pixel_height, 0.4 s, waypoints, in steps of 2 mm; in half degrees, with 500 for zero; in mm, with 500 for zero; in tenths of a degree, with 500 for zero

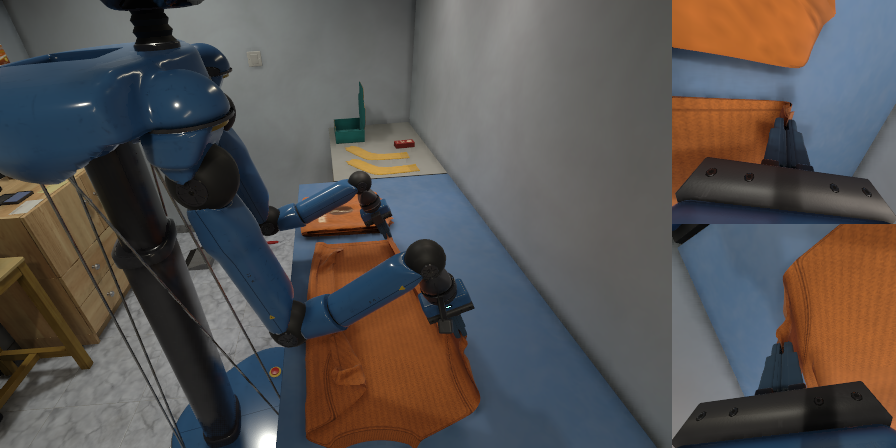R 234 623 524, 40 91 2, -91 40 -4, 4. L 138 698 1012, 40 91 2, 91 -40 4, 4. Base. Camera 1528, -3 54 84, 100 6 0

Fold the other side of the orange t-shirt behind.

R457328452500500500502 L390232415500500500499 B486503500
